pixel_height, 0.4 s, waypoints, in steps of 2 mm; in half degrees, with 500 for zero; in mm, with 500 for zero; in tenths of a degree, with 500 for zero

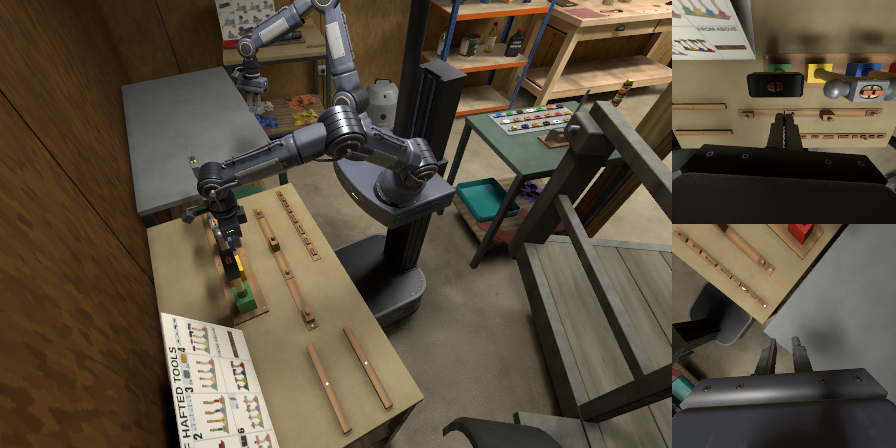R -327 659 1208, -6 99 -16, -95 0 32, 21. L -283 714 576, 1 100 0, -36 0 93, 2. Base. Camera 1746, 0 74 67, 100 1 0

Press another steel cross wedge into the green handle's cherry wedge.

R254108543 L232245517500489501498 B500500500
